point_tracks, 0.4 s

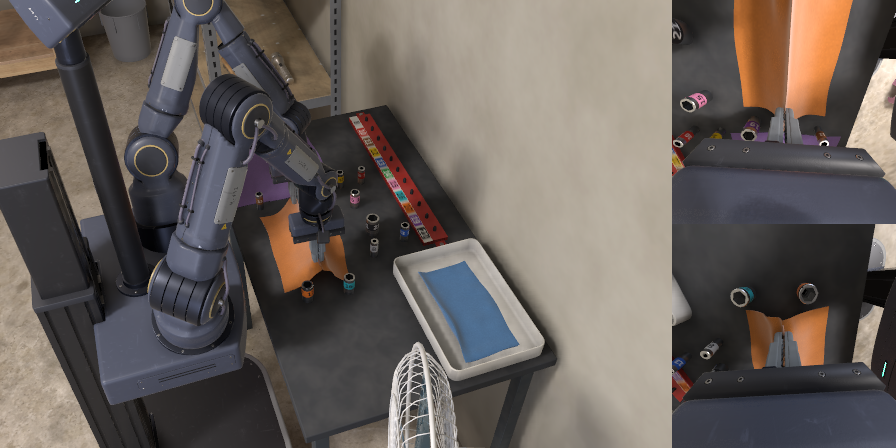R -40 68 1567, 0 71 71, -96 19 -19, 2. L -94 -63 1702, 1 71 70, -96 19 -19, 2. Base. Camera 1225, 0 -71 -70
0: (315.4, 215.0, 1.483)
1: (321.6, 253.1, 1.569)
2: (311.8, 255.2, 1.565)
10: (292.9, 157.3, 1.618)
11: (290.8, 197.4, 1.700)
12: (299.9, 195.6, 1.704)
base: (0.000, 0.000, 0.000)

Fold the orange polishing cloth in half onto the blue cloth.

0: (314.9, 195.5, 1.443)
1: (320.8, 236.0, 1.529)
2: (311.7, 237.8, 1.525)
10: (292.5, 138.0, 1.578)
11: (290.7, 179.9, 1.660)
12: (299.0, 178.3, 1.664)
